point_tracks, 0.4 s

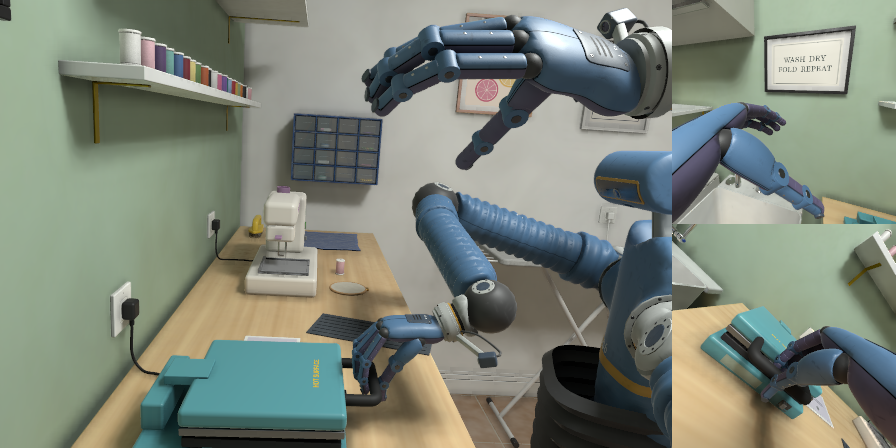R 58 267 821, -51 84 16, -86 -50 -14, 17, tips 15 16 144, 23 49 143, 6 48 143, -10 55 137. L 79 -84 425, -75 39 53, 65 34 67, 116, tips 15 27 139, 23 -111 142, 6 -111 142, -11 -111 137. Camera 508, 6 -98 -20
0: (409.0, 326.0, 0.802)
1: (379.6, 389.9, 0.824)
2: (360.4, 379.6, 0.819)
3: (0.015, 0.016, 0.144)
4: (0.023, 0.049, 0.143)
5: (0.006, 0.048, 0.143)
6: (-0.010, 0.055, 0.137)
10: (568.0, 42.5, 0.361)
11: (465.6, 158.7, 0.471)
12: (380.4, 81.6, 0.379)
13: (0.015, 0.027, 0.139)
14: (0.023, -0.111, 0.142)
15: (0.006, -0.111, 0.142)
16: (-0.011, -0.111, 0.137)

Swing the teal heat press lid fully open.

0: (409.0, 323.0, 0.801)
1: (375.1, 384.7, 0.821)
2: (364.8, 379.2, 0.819)
3: (0.018, 0.067, 0.138)
4: (0.018, 0.026, 0.128)
5: (0.005, 0.037, 0.135)
6: (-0.010, 0.048, 0.135)
10: (568.3, 42.6, 0.361)
11: (465.8, 158.7, 0.471)
12: (380.6, 81.5, 0.379)
